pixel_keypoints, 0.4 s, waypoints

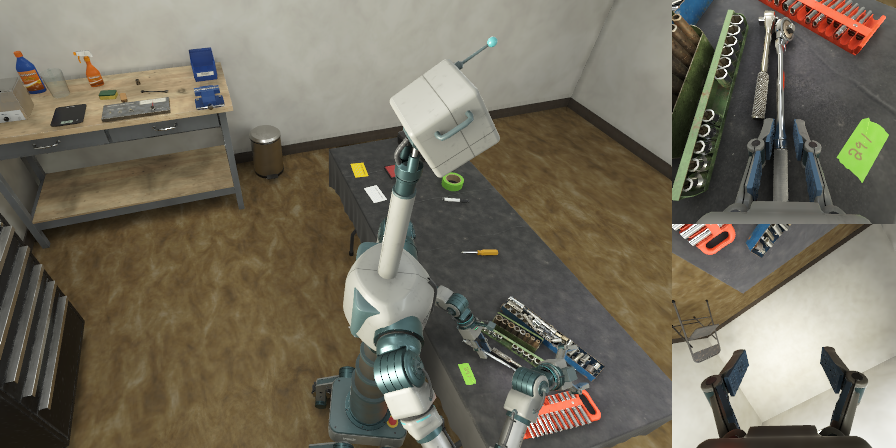R 673 395 1139, 86 -2 51, -18 -95 25, 88. L 553 473 1525, 53 83 18, -64 54 -55, 24. Base. Camera 1427, 1 -71 -71

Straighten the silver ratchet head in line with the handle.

R715719509736737526736683508 L644662486658705488661695484
